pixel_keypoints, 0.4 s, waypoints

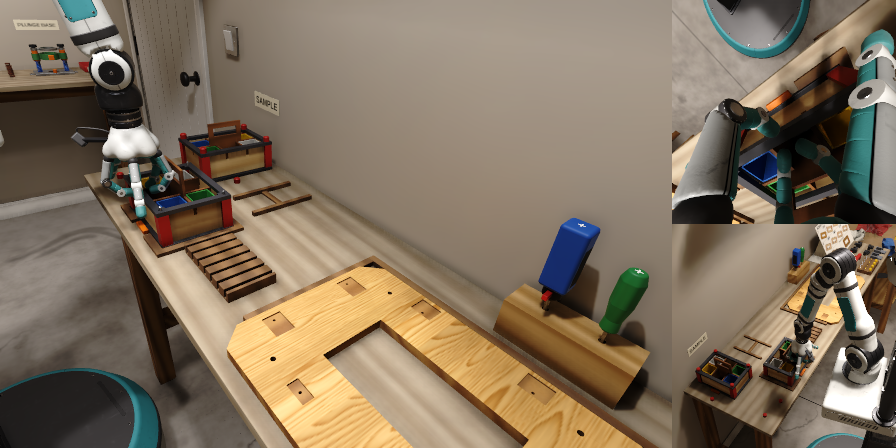R -414 -67 845, -3 86 52, 77 -31 56, 27, tips 0 -21 132, 109 -36 132, 13 17 133, -13 18 133, -110 -36 132. Base. Camera 484, 7 -86 -51

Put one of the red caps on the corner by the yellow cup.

R288312450289404453311398451t500501500i504499496m499499500r501500500l497499497
